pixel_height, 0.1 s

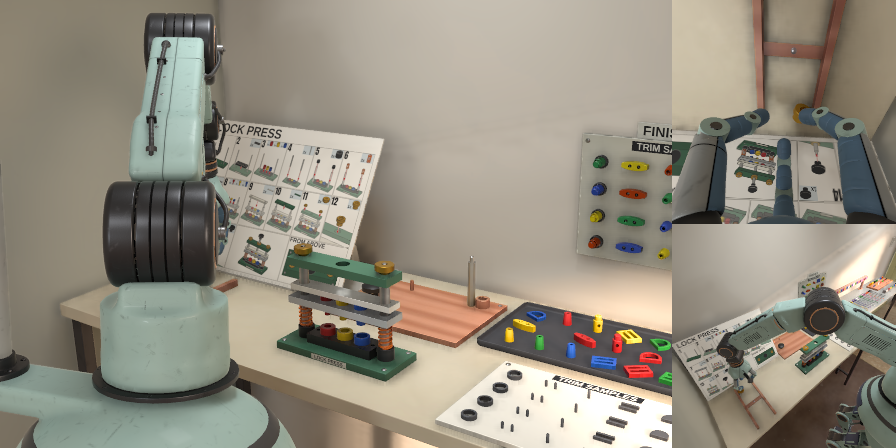R -261 538 1570, 0 100 0, -45 0 89, 39, tips 0 -28 147, 24 14 147, -24 14 147. Base. Camera 610, -1 30 95, 100 3 0

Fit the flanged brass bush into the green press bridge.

R207251072501499500501t500500500i500500500m500500500
